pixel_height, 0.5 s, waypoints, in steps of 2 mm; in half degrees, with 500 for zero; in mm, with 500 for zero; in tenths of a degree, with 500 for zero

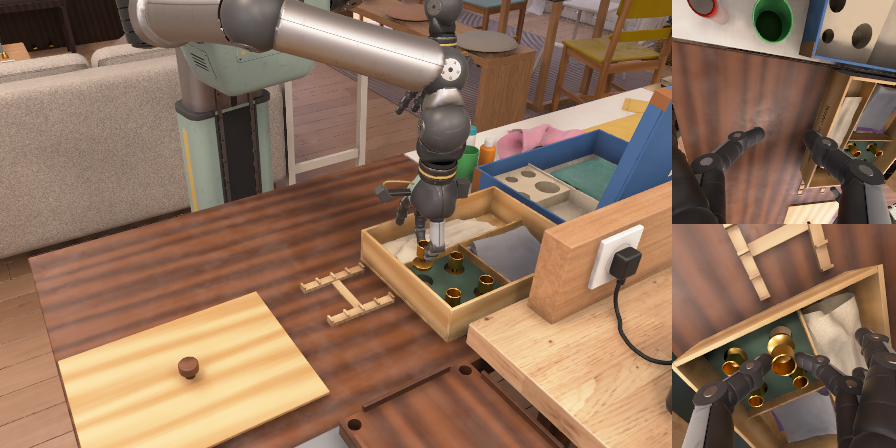R 156 602 847, -2 99 10, -18 -10 98, 20, tips 0 -20 145, 23 78 145, 0 18 146, -23 81 144. L 222 526 1198, 2 98 -20, 57 -18 -80, 40, tips 0 30 145, 23 -102 129, 0 -28 147, -23 -103 129. Base. Camera 1505, 0 55 84, 100 0 0

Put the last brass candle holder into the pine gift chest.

R424254440500500499485t500509497i500500500m500487495r500500500 L438121489500500500501t500500500i500500501m500500500r500499500 B500500500
